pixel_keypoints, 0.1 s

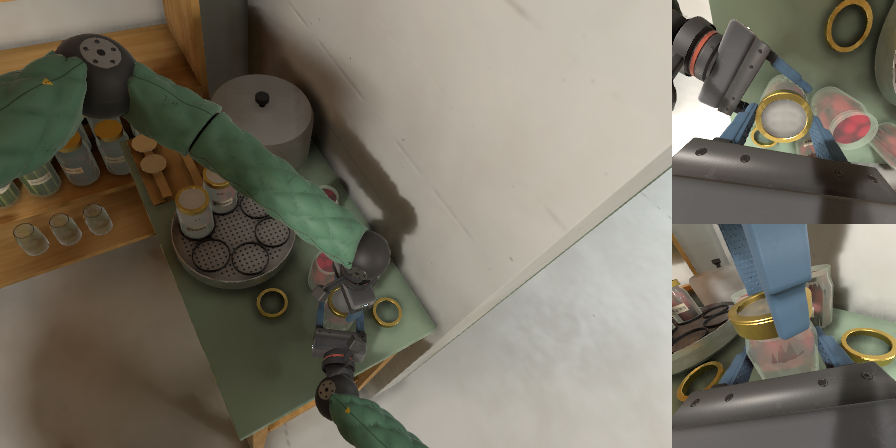R 11 190 997, 4 -73 68, 99 14 10, 77. L 19 165 941, -16 53 83, -34 -82 46, 71. Base. Camera 1811, 16 -53 -83

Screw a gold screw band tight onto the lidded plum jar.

R502694498485618499522624498 L519577504510587505506638502 B500500500
